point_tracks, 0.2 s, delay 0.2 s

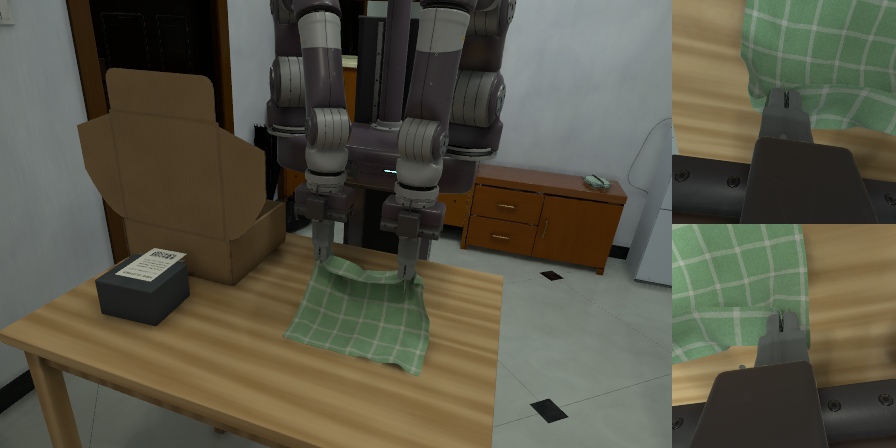R -25 50 824, -5 92 38, -93 -18 31, 2. L 121 78 772, -5 93 37, -93 -18 31, 2. Base. Camera 510, 4 -91 -41
0: (324.3, 187.7, 0.778)
1: (327.1, 251.4, 0.821)
2: (315.9, 249.0, 0.828)
10: (413.7, 202.5, 0.727)
11: (399.2, 267.3, 0.776)
12: (411.8, 270.0, 0.769)
base: (0.000, 0.000, 0.000)

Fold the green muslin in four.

0: (326.5, 190.7, 0.793)
1: (330.5, 252.3, 0.839)
2: (318.4, 249.7, 0.846)
10: (415.2, 205.3, 0.742)
11: (400.7, 267.6, 0.794)
12: (413.9, 270.5, 0.786)
